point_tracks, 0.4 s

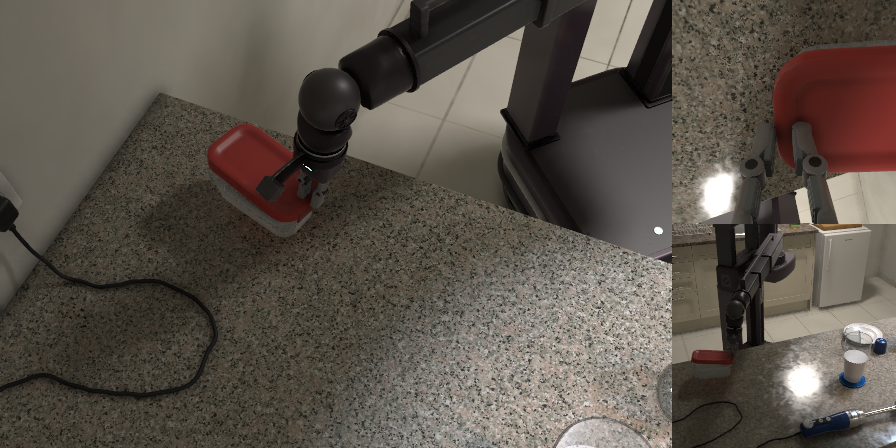R -35 -41 1073, -14 55 83, -77 -58 26, 11. Camera 983, -5 -51 -86
0: (320.5, 138.9, 0.974)
1: (318.3, 200.3, 1.069)
2: (301.2, 187.4, 1.077)

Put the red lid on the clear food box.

0: (316.2, 136.0, 0.977)
1: (313.9, 197.5, 1.072)
2: (299.2, 186.6, 1.079)
